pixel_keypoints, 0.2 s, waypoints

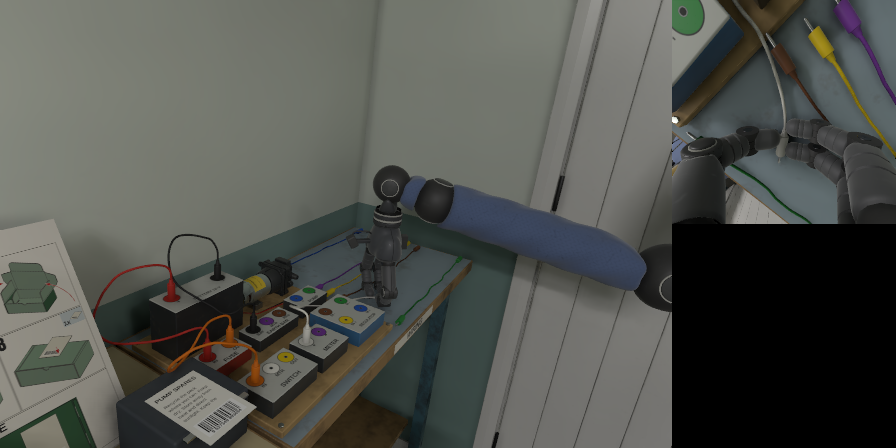R 92 167 1011, -8 94 33, -21 -34 92, 6, tips 0 -16 159, 15 11 160, -15 13 160. Base. Camera 1304, 8 -94 -33

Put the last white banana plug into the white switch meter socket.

R546536500542616497538605503t500498500i500495500m500502500 B500500500
